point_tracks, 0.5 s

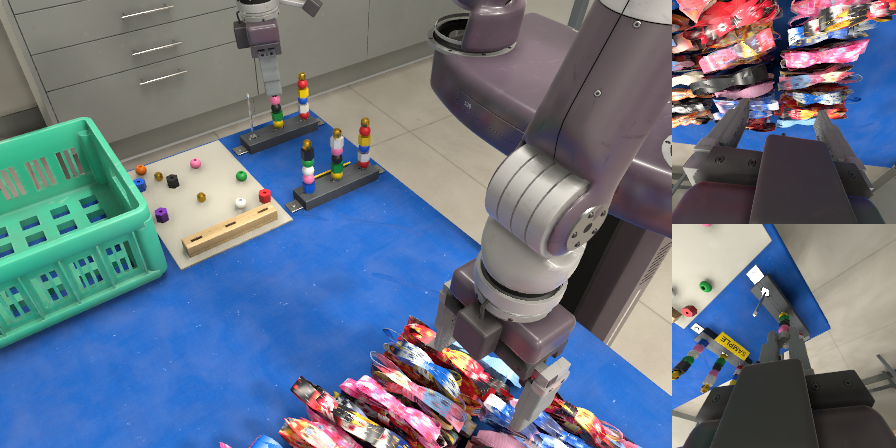R -113 -247 937, 8 74 67, -16 -65 74, 17. L 146 146 517, 0 73 68, -56 -56 61, 94. Base. Camera 566, 0 -73 -68
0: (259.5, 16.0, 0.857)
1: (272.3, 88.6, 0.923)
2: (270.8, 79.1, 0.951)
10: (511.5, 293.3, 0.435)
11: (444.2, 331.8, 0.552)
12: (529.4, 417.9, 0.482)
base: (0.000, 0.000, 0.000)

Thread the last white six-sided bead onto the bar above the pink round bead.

0: (267.4, 20.9, 0.859)
1: (274.6, 95.1, 0.922)
2: (272.3, 81.0, 0.959)
10: (512.1, 293.2, 0.435)
11: (444.5, 331.8, 0.552)
12: (529.7, 417.9, 0.482)
